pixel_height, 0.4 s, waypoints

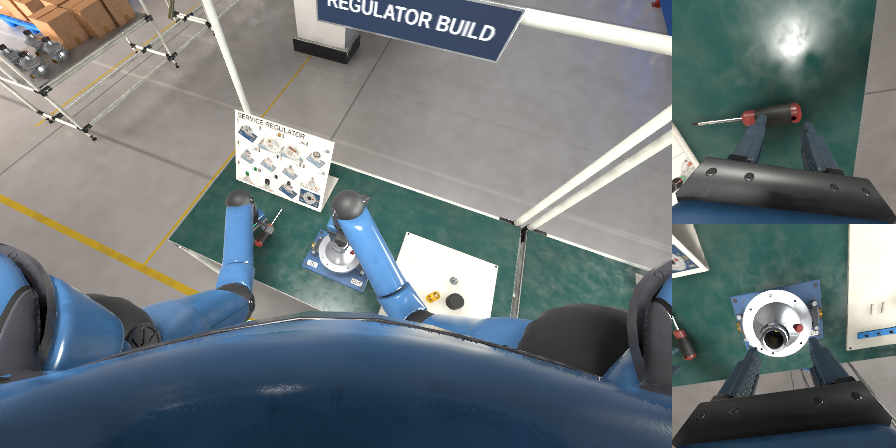R 29 734 311, 1 100 3, 92 1 -39, 68. L -293 878 403, -3 100 0, -69 -2 -73, 49. Base. Camera 942, 0 89 45, 100 0 0

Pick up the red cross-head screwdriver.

R344240208 L259227068499427502500 B500500500
